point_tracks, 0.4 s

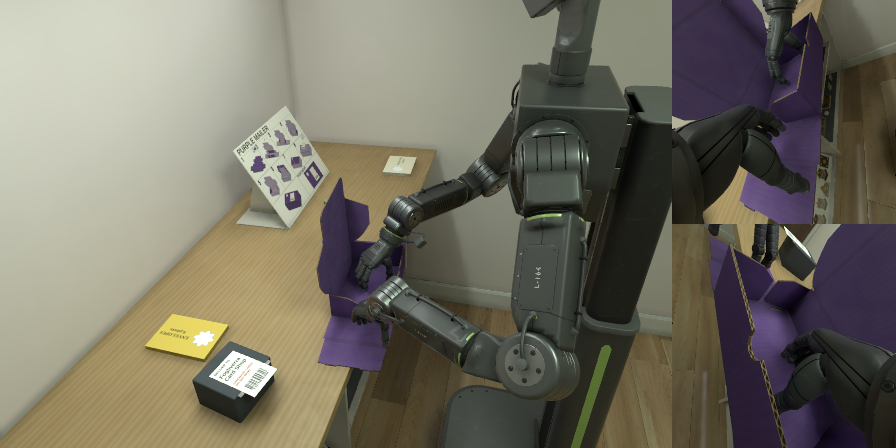R 108 154 1284, 6 85 53, -88 29 -37, 60, tips 13 3 105, 17 76 105, 3 75 105, -11 76 102, -23 78 91. L 91 241 1099, 6 84 54, 39 48 -79, 70, tips 13 2 105, 17 -80 106, 3 -81 105, -10 -81 102, -23 -81 89. Base. Camera 1629, -7 -85 -53
0: (375.3, 243.7, 1.221)
1: (388.6, 276.2, 1.299)
2: (363.0, 286.3, 1.270)
3: (0.013, 0.003, 0.105)
4: (0.017, 0.076, 0.105)
5: (0.003, 0.075, 0.105)
6: (-0.011, 0.076, 0.102)
7: (-0.023, 0.078, 0.091)
10: (374.3, 289.0, 1.034)
11: (384.8, 343.0, 1.064)
12: (366.5, 316.9, 1.135)
13: (0.013, 0.002, 0.105)
14: (0.017, -0.080, 0.106)
15: (0.003, -0.081, 0.105)
16: (-0.010, -0.081, 0.102)
17: (-0.023, -0.081, 0.089)
base: (0.000, 0.000, 0.000)

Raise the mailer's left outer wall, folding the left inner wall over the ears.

0: (375.4, 246.0, 1.226)
1: (389.1, 278.1, 1.304)
2: (363.5, 288.5, 1.275)
3: (0.014, 0.005, 0.105)
4: (0.017, 0.075, 0.105)
5: (0.003, 0.078, 0.106)
10: (384.7, 301.9, 1.003)
11: (391.3, 353.9, 1.049)
12: (373.2, 319.3, 1.117)
13: (0.013, 0.006, 0.105)
14: (0.017, -0.085, 0.106)
15: (0.003, -0.084, 0.105)
16: (-0.010, -0.086, 0.102)
17: (-0.023, -0.084, 0.088)
